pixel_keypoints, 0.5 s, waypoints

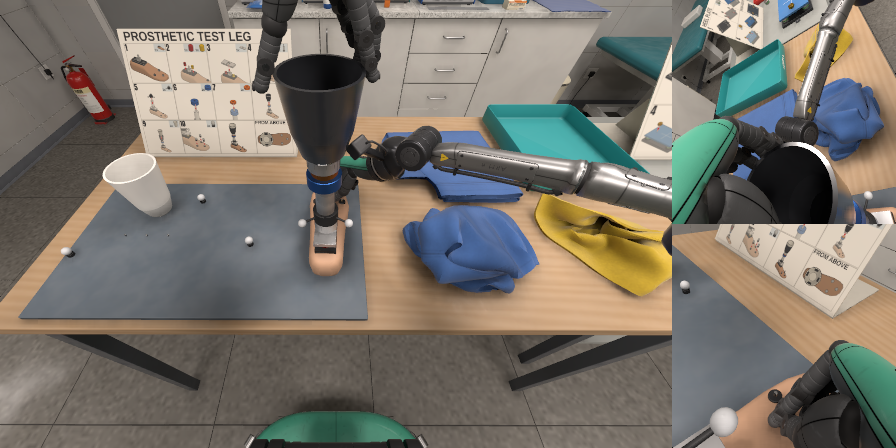R -16 -47 570, -42 73 54, -49 -69 54, 0, tips 9 51 120, 17 48 125, 6 44 74, -10 40 66, -22 39 59. L -17 -157 286, -1 64 77, -95 23 -20, 96, tips 14 15 122, 21 -106 124, 3 -104 125, -12 -101 122, -28 -100 105. Base. Head 0 42. Camera 1268, 0 -64 -77

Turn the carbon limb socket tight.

R516402517495478514490469514t506491504i499503501m500500500r500500499l501500499 L478087514473310420494247584t501491503i500505502m500500500r500501499l500498499 B500501500
